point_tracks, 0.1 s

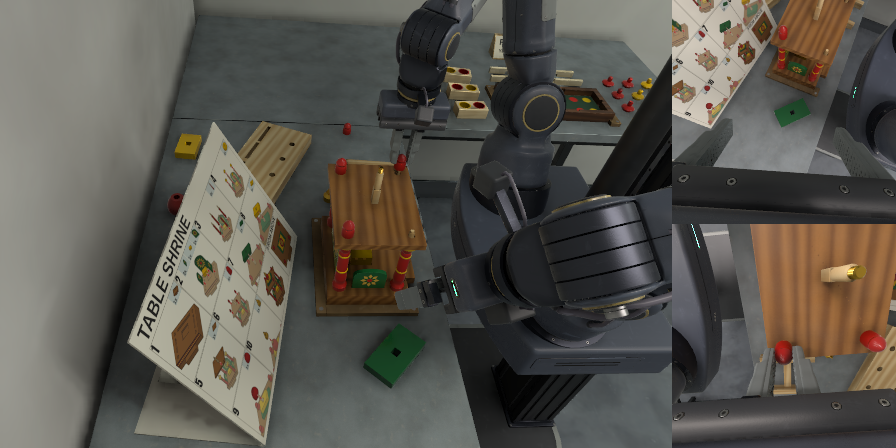R 118 -122 927, -10 69 72, -99 -2 -12, 18. L 131 71 593, -28 22 93, 92 -21 32, 110. Base. Camera 1587, 10 -69 -72
0: (414.8, 96.8, 0.841)
1: (411.3, 155.0, 0.929)
2: (390.5, 154.3, 0.925)
10: (512.5, 270.7, 0.480)
11: (496.5, 271.9, 0.614)
12: (399.7, 299.6, 0.571)
base: (0.000, 0.000, 0.000)

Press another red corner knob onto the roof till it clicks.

0: (414.5, 96.6, 0.842)
1: (406.1, 154.5, 0.929)
2: (395.2, 154.1, 0.927)
10: (512.7, 270.8, 0.480)
11: (496.7, 271.9, 0.614)
12: (399.9, 299.7, 0.571)
